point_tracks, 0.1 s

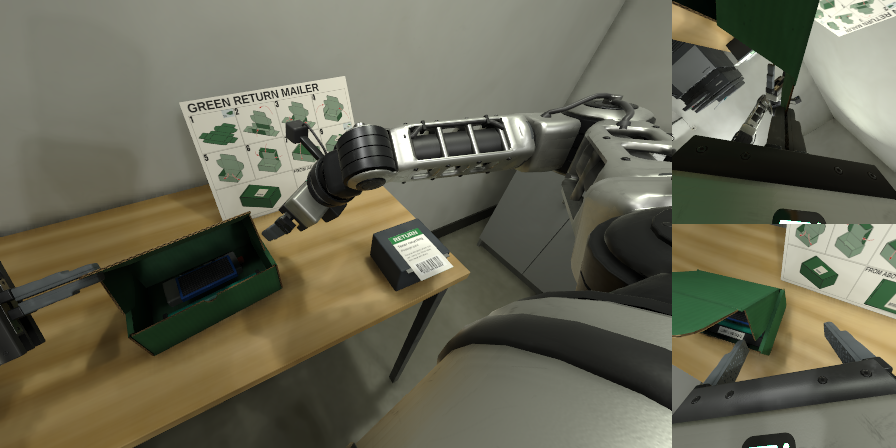R -82 -22 480, -56 26 79, 48 -67 57, 106. L -307 64 334, 84 -39 39, -37 -92 -12, 2. Base. Head -36 45. Camera 1350, 0 -71 -71
0: (324.8, 185.6, 0.386)
1: (266.8, 235.2, 0.444)
2: (308.0, 189.5, 0.515)
10: (-47.7, 326.7, 0.287)
11: (82.5, 266.7, 0.333)
12: (91.0, 282.6, 0.335)
base: (0.000, 0.000, 0.000)
head: (-0.629, 0.786)

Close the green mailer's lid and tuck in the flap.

0: (317.9, 155.6, 0.388)
1: (273.0, 227.4, 0.433)
2: (297.4, 178.7, 0.515)
10: (-42.9, 333.3, 0.290)
11: (85.6, 273.7, 0.333)
12: (94.3, 287.4, 0.339)
